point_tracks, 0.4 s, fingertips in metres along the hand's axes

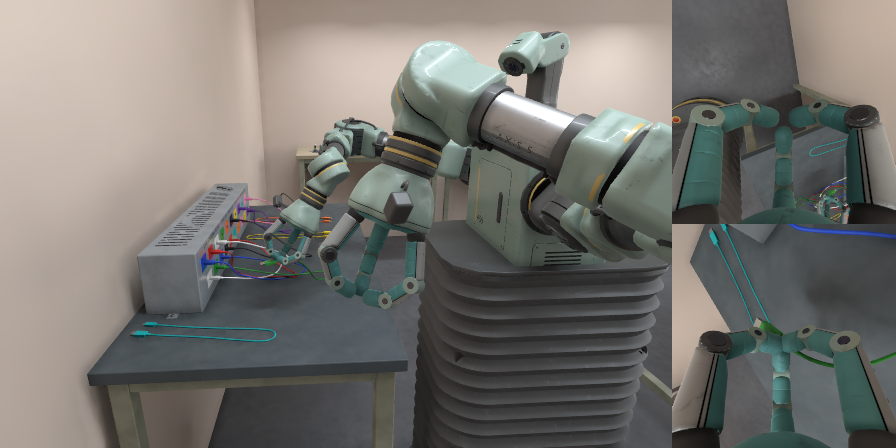R -133 84 953, -50 87 5, 78 42 45, 0, tips 0 -8 132, 6 1 133, -7 1 133. L 24 82 465, -34 93 14, -86 -24 -45, 12, tips 0 14 132, 12 -7 132, -12 -7 133. Base. Camera 487, -2 -95 -30
0: (302.5, 214.4, 0.947)
1: (272.8, 258.3, 0.949)
2: (280.3, 261.6, 0.958)
3 thumb: (0.000, -0.008, 0.132)
4 index: (0.006, 0.001, 0.133)
5 middle: (-0.007, 0.001, 0.133)
10: (394.8, 195.6, 0.448)
11: (344.1, 294.5, 0.458)
12: (368.4, 299.1, 0.473)
13 thumb: (0.000, 0.014, 0.132)
14 index: (0.012, -0.007, 0.132)
15 middle: (-0.012, -0.007, 0.133)
base: (0.000, 0.000, 0.000)

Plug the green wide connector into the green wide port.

0: (300.0, 189.6, 1.027)
1: (268.3, 226.9, 1.034)
2: (282.2, 234.2, 1.048)
3 thumb: (0.000, 0.010, 0.117)
4 index: (-0.020, -0.012, 0.105)
5 middle: (0.019, -0.011, 0.106)
10: (394.5, 195.6, 0.448)
11: (343.8, 294.5, 0.458)
12: (368.3, 299.2, 0.473)
13 thumb: (0.000, 0.014, 0.133)
14 index: (0.012, -0.007, 0.133)
